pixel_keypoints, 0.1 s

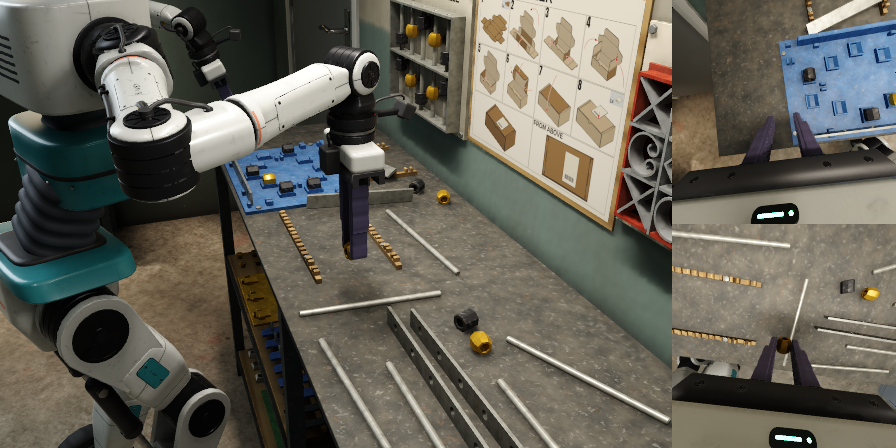R 28 31 980, 3 90 43, 31 40 -86, 25. L -235 -251 1616, 38 78 50, 29 41 -86, 36. Base. Camera 552, -2 -90 -43

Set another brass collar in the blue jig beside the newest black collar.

R510396549509500536514509559 L382282500 B500500500
